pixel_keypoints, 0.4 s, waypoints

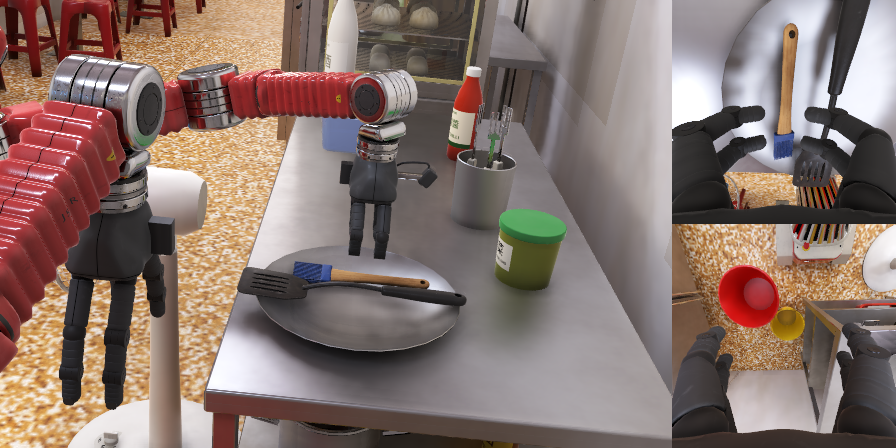R -206 113 736, -9 90 42, 5 -42 91, 126, tips 18 -74 147, 18 74 147, -18 74 147, -18 -74 147. L 45 37 1171, -9 91 42, -3 41 -91, 38, tips 18 28 131, 18 -27 131, -18 -27 130, -18 27 131. Camera 1331, 9 -90 -42

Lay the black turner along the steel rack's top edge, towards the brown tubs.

R279507500 L573428454563558453562528459t500502500i500497500m500497501r500503501
